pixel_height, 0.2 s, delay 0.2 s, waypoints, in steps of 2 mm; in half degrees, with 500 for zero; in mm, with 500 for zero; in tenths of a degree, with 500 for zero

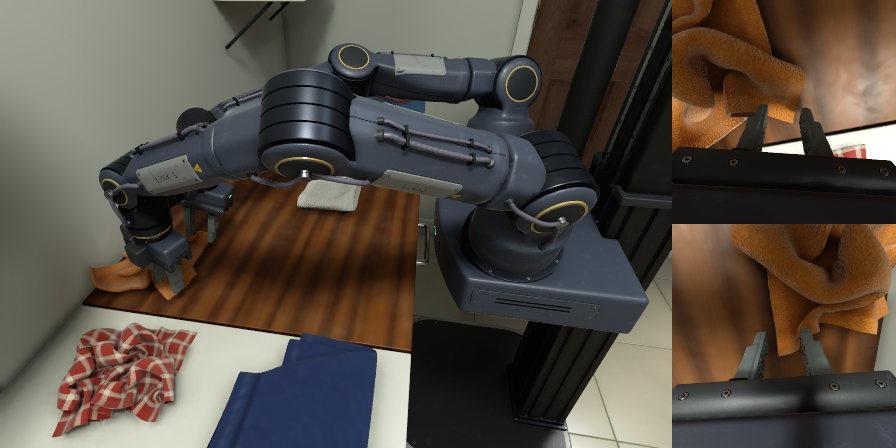R -290 510 652, -22 98 -1, -96 -22 20, 35. L -314 515 520, -8 99 7, 84 10 -54, 34. Base. Camera 1349, -2 61 80, 100 3 0

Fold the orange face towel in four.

R202240408499500494500 L171287408 B499500500
